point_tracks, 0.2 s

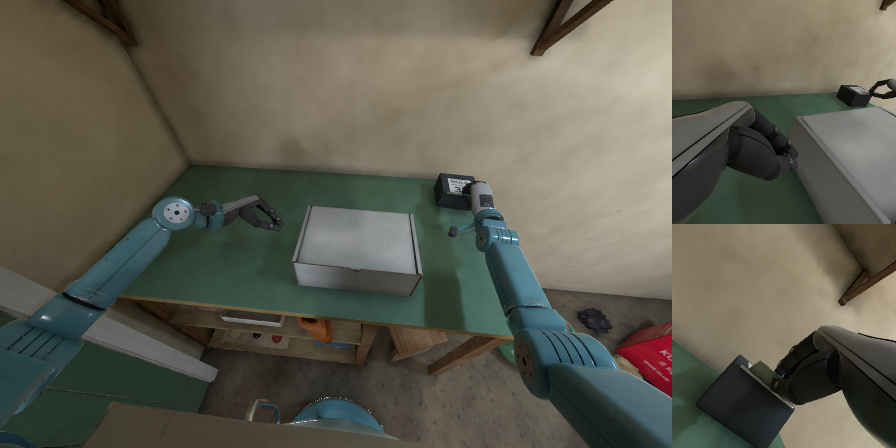R 418 -94 720, 15 -16 98, 12 -98 -18, 0, tips 16 42 123, 21 54 124, 5 54 125. L -155 4 590, 75 54 37, -20 73 -66, 0, tips 15 -41 124, 21 -51 125, 4 -49 125. Base. Head 6 48. Camera 1364, 0 -67 -74
0: (483.4, 195.1, 0.603)
1: (464.2, 196.7, 0.722)
2: (465.6, 190.5, 0.719)
3: (0.016, 0.042, 0.123)
4: (0.021, 0.054, 0.124)
5: (0.005, 0.054, 0.125)
10: (234.2, 197.6, 0.545)
11: (274.7, 227.2, 0.583)
12: (277.5, 221.6, 0.596)
13: (0.015, -0.041, 0.124)
14: (0.021, -0.051, 0.125)
15: (0.004, -0.049, 0.125)
base: (0.000, 0.000, 0.000)
head: (0.105, 0.837)

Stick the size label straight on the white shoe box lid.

0: (489.7, 190.5, 0.576)
1: (468.6, 193.0, 0.695)
2: (470.1, 186.5, 0.691)
3: (0.016, 0.047, 0.121)
4: (0.021, 0.050, 0.122)
5: (0.004, 0.052, 0.124)
10: (234.0, 197.6, 0.544)
11: (274.6, 227.2, 0.583)
12: (277.4, 221.6, 0.596)
13: (0.016, -0.045, 0.123)
14: (0.021, -0.048, 0.124)
head: (0.107, 0.838)
